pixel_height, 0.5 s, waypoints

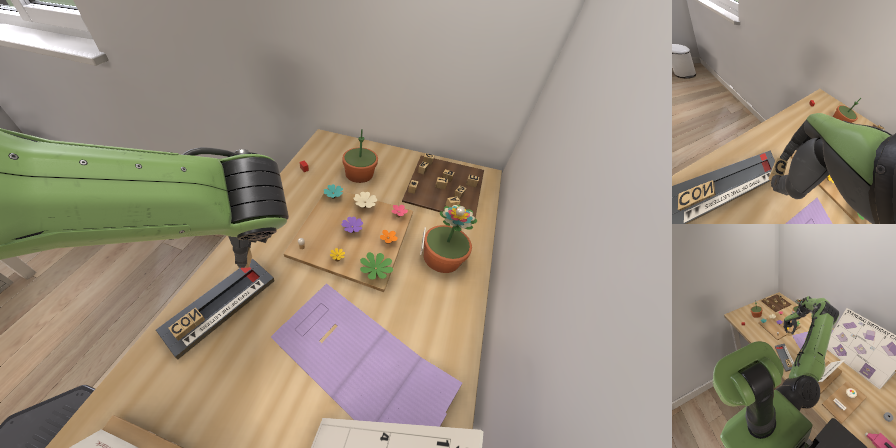R -150 409 314, -25 96 -11, -1 11 99, 12, tips 15 27 124, 15 64 125, 7 44 65, -10 42 58. Base. Camera 565, 0 74 67, 100 1 0

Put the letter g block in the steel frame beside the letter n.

R244250155500500500488t501507498i501494499m500500500r500498501 B474500506
